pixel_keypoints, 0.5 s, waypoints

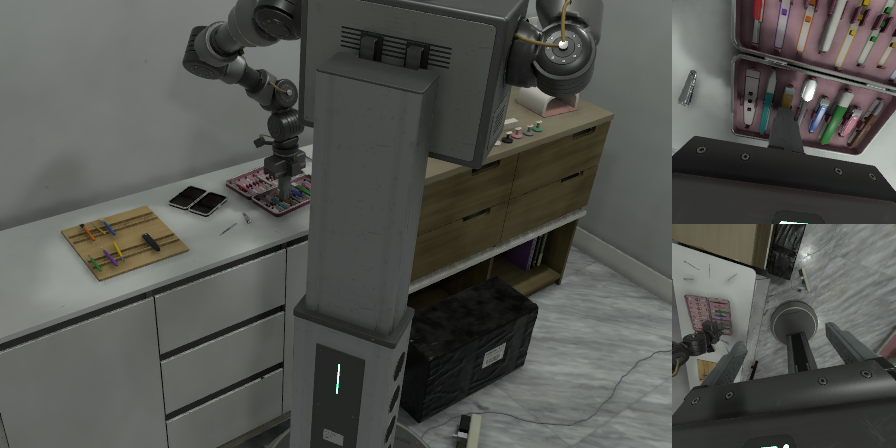R 280 -417 1703, -6 84 54, 91 27 -31, 110. L -141 -81 2018, -6 84 54, 70 -35 62, 0. Base. Camera 1828, 6 -84 -54

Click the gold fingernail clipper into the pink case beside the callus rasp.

R626152502593221502646237501 L437385483442441486430448480 B500500500
